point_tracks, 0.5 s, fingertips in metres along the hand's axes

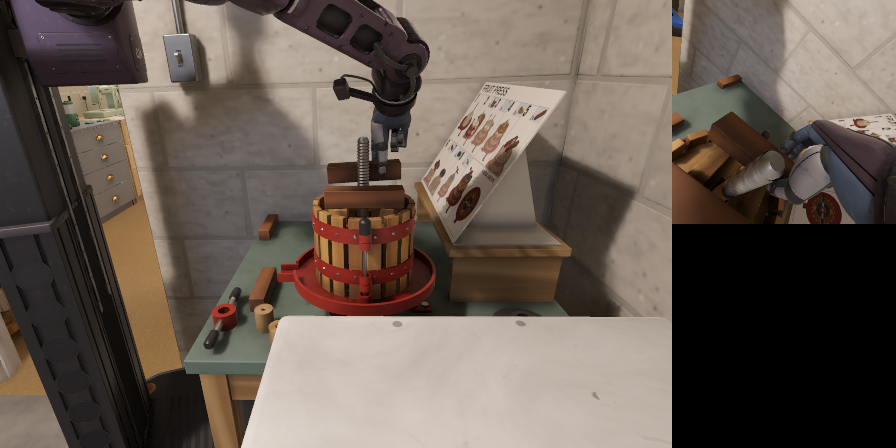R 77 -99 653, 2 93 37, 4 -37 93, 24, tips 12 20 104, 19 57 105, 5 57 105, -8 35 47, -18 35 43. Base. Camera 423, -3 -93 -38
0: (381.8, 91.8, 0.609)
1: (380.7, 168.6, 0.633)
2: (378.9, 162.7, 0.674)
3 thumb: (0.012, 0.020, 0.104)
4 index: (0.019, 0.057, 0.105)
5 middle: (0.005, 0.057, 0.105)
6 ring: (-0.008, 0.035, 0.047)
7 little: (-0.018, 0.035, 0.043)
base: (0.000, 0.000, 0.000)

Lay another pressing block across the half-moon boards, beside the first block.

0: (385.2, 108.8, 0.613)
1: (379.6, 183.0, 0.645)
2: (378.2, 178.3, 0.673)
3 thumb: (0.015, 0.047, 0.095)
4 index: (0.018, 0.042, 0.101)
5 middle: (0.004, 0.043, 0.100)
7 little: (-0.018, 0.035, 0.042)
